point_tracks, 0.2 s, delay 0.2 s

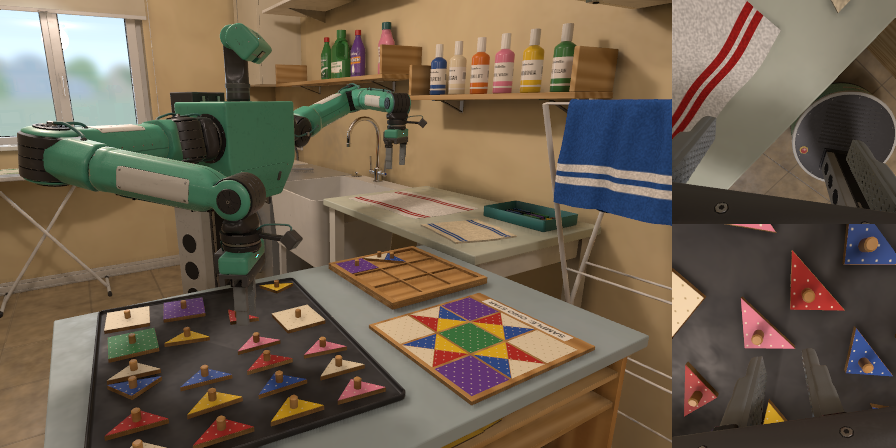R -157 155 789, 0 96 27, -10 27 -96, 31. L 214 -216 1611, 1 96 26, -50 23 -84, 110. Base. Camera 439, -1 -96 -26
0: (241.4, 246.8, 0.757)
1: (249.5, 305.4, 0.813)
2: (241.0, 318.6, 0.765)
10: (395.8, 128.3, 1.579)
11: (387.6, 164.8, 1.556)
12: (401.6, 160.4, 1.665)
base: (0.000, 0.000, 0.000)

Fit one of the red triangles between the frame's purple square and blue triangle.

0: (177.2, 273.8, 0.656)
1: (193.5, 338.9, 0.712)
2: (175.0, 356.1, 0.664)
10: (395.7, 128.2, 1.579)
11: (387.6, 164.7, 1.556)
12: (401.5, 160.4, 1.665)
